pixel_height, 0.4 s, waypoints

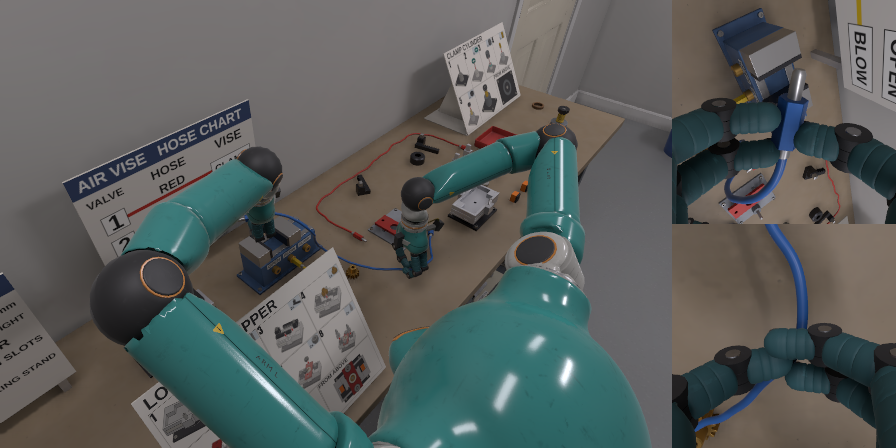R 170 832 751, 0 100 1, 49 1 -87, 0, tips 0 -4 130, 12 -2 129, -12 8 132. L -165 604 683, -19 85 49, -37 -53 76, 6, tips 0 14 130, 12 -10 131, -12 -9 131. Base. Camera 884, 0 67 74, 100 1 0

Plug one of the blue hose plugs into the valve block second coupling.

R394285015495499498501t500510493i500495496m500489494 L254217280500500500494t500479484i500518490m500516489 B500500500
